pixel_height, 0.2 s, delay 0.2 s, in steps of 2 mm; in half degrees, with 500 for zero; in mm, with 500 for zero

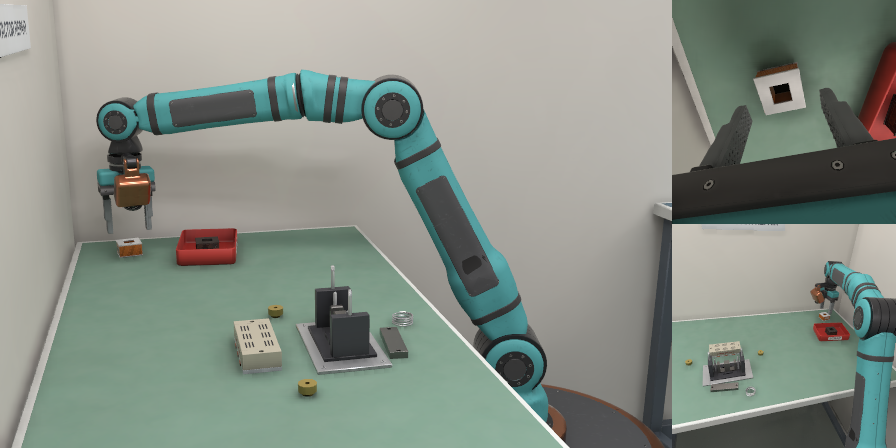R -437 435 1629, 0 100 0, 92 0 39, 68. Camera 1359, 0 26 97, 100 0 0

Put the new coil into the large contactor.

R128228458500500500500
